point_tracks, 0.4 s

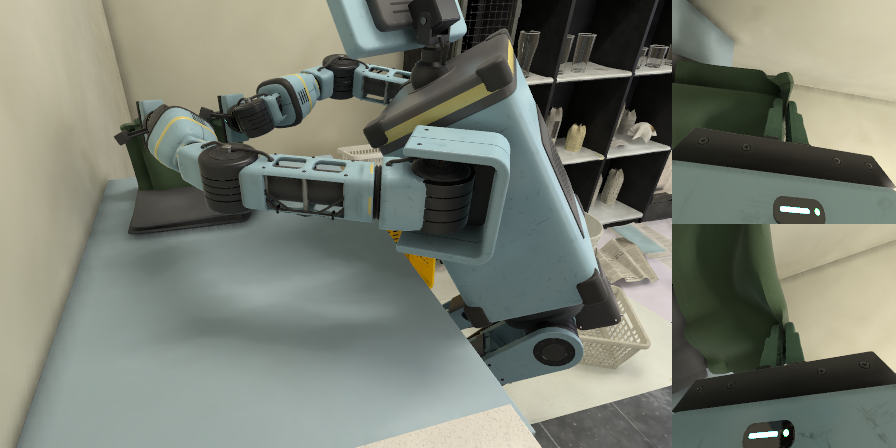R -307 -273 1146, -61 -18 77, -8 -95 -29, 7. L -487 -247 1100, -65 -18 74, -6 -96 -28, 7. Base. Camera 573, 0 -86 -52
0: (236.9, 117.4, 1.054)
1: (217.2, 122.7, 1.150)
2: (215.5, 112.1, 1.142)
10: (156.0, 124.3, 1.011)
11: (138.2, 118.3, 1.096)
12: (140.2, 129.2, 1.104)
base: (0.000, 0.000, 0.000)

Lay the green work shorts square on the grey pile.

0: (238.7, 126.3, 1.034)
1: (218.5, 130.4, 1.130)
2: (217.0, 120.7, 1.123)
10: (155.9, 133.2, 0.992)
11: (137.9, 127.1, 1.078)
12: (139.7, 137.1, 1.084)
